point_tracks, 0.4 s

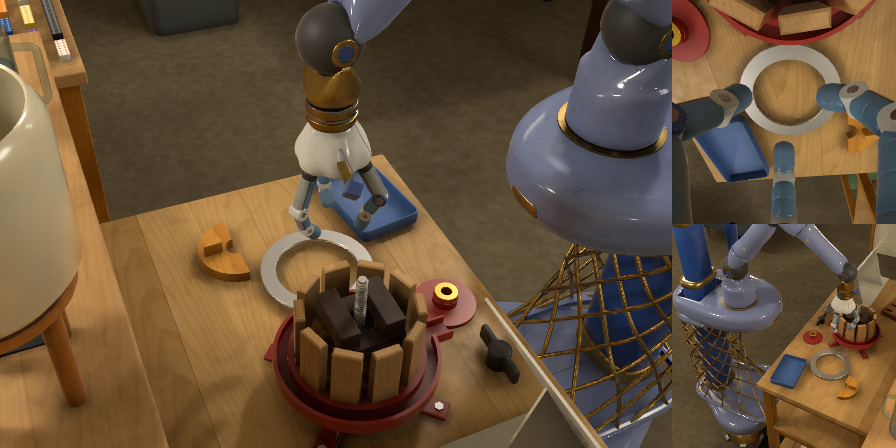R -2 -11 997, 1 73 68, -96 -17 20, 52, tips 0 -34 147, 30 17 146, -29 17 147. Base. Camera 843, 3 -74 -68
0: (331.6, 138.2, 0.916)
1: (360.4, 219.1, 0.990)
2: (306.1, 209.7, 1.004)
3: (0.000, -0.034, 0.147)
4: (0.030, 0.017, 0.146)
5: (-0.029, 0.017, 0.147)
base: (0.000, 0.000, 0.000)

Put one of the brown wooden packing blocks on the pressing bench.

0: (371.8, 156.3, 0.817)
1: (395.7, 232.4, 0.907)
2: (336.9, 245.1, 0.890)
3: (0.000, -0.033, 0.147)
4: (0.030, 0.018, 0.146)
5: (-0.029, 0.016, 0.146)
